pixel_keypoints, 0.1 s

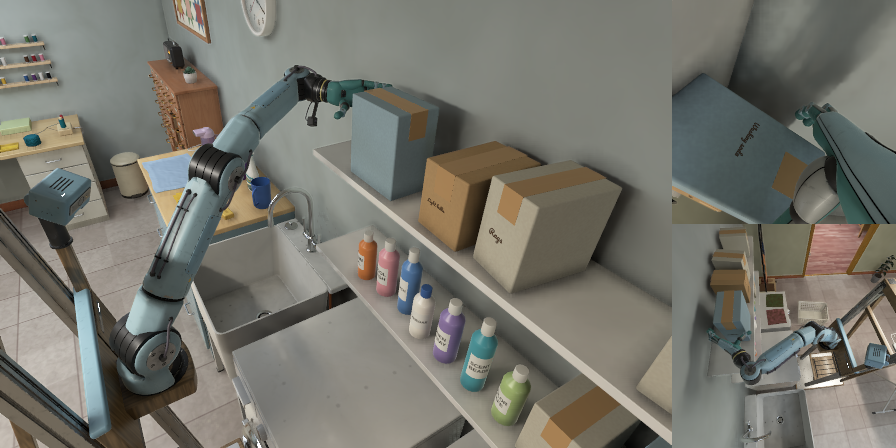R 85 -284 1079, 43 58 -69, 90 -24 36, 96, tips 15 -37 107, 21 130 107, 4 130 108, -13 131 105, -31 124 85. Camera 1247, 0 -82 -57

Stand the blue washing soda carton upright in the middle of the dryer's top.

R515310488516343487556333487t499501500i500501500m500500500r500501500l500501499
